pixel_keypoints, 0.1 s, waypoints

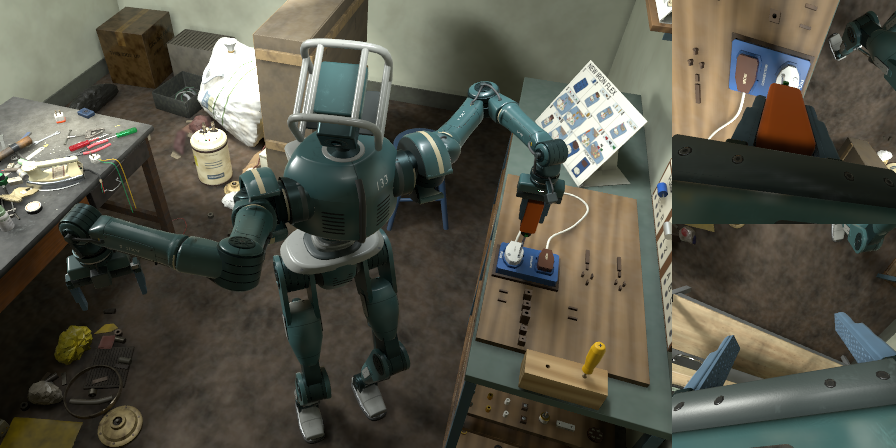R -469 151 1159, 0 72 69, 94 -25 25, 110. L 529 -21 1484, 1 74 68, -96 -19 22, 42. Base. Camera 1253, 0 -72 -69

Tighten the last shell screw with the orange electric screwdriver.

R261547500 L704434498683484498704488499 B500500500
